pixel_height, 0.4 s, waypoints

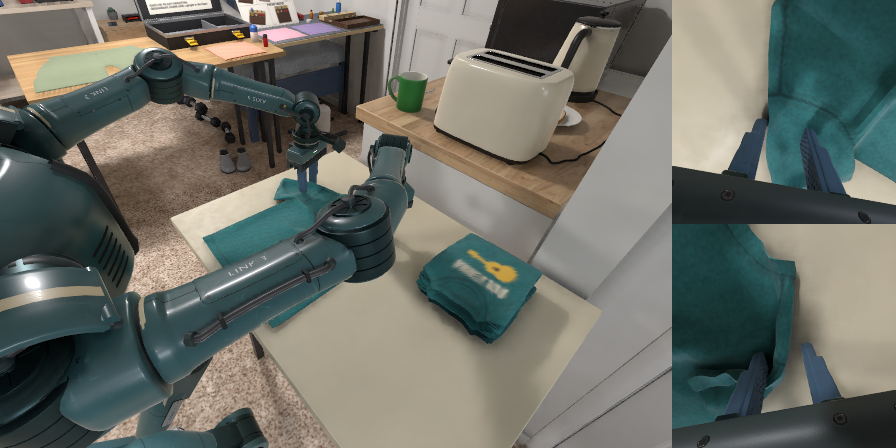R 119 532 569, 1 100 -1, 92 -1 38, 35. L -59 532 753, 0 100 0, -52 0 -85, 35. Base. Camera 553, 2 67 74, 100 -3 0

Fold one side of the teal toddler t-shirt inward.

R382212082500496500515 L306163084500504500515 B500500500
